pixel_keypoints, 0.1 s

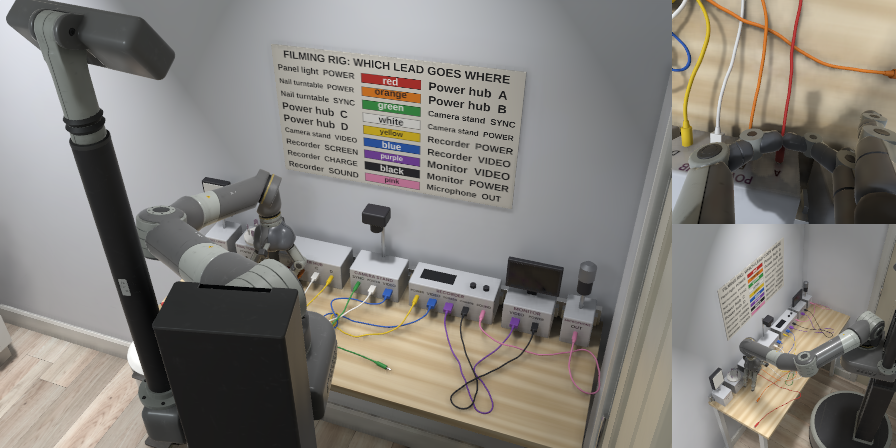R -149 143 1978, 13 85 52, -95 -5 32, 0, tips 0 -13 159, 30 106 172, 0 8 160, -30 95 177. Base. Camera 1312, -6 -81 -59

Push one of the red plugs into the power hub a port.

R440517504450570504444570504t500509494i500502499m500487492r500500499 B500500500
